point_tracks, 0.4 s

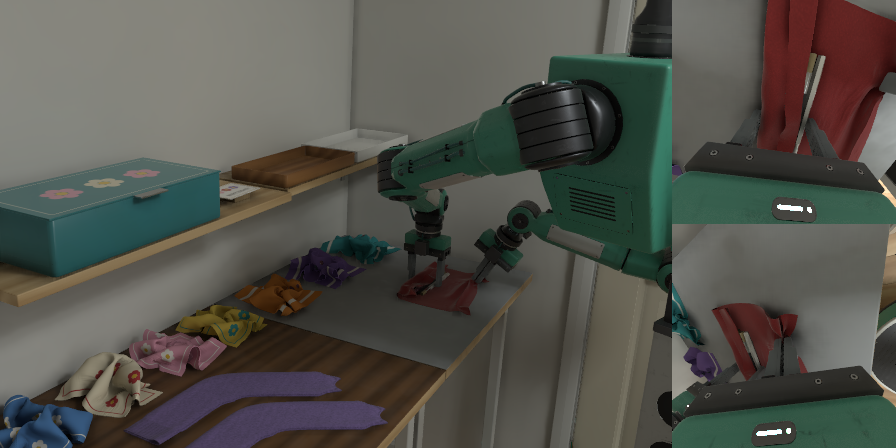R 370 138 1847, -45 75 49, 72 63 -30, 2. L 232 142 1843, -3 96 29, 85 17 -49, 66. Base. Camera 689, 3 -95 -30
0: (503.2, 242.1, 1.788)
1: (473.9, 273.1, 1.851)
2: (480.5, 278.7, 1.844)
10: (427.2, 233.7, 1.808)
11: (439.5, 281.2, 1.822)
12: (409.3, 274.2, 1.864)
base: (0.000, 0.000, 0.000)

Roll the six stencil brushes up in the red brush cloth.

0: (503.2, 242.2, 1.788)
1: (474.2, 273.4, 1.850)
2: (480.2, 278.5, 1.844)
10: (426.1, 233.2, 1.809)
11: (437.2, 280.4, 1.825)
12: (409.3, 274.0, 1.863)
